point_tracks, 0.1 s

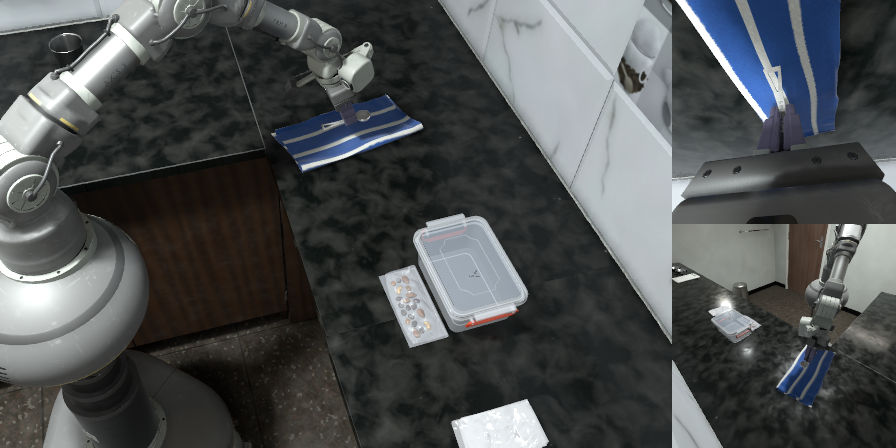R 28 -236 1516, 27 53 80, -34 -72 60, 8. Camera 1082, 1 -64 -77
0: (332.7, 77.0, 1.420)
1: (350.1, 119.5, 1.507)
2: (345.6, 111.4, 1.524)

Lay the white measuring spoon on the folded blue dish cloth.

0: (329.7, 83.0, 1.454)
1: (346.8, 123.6, 1.542)
2: (342.7, 116.2, 1.558)
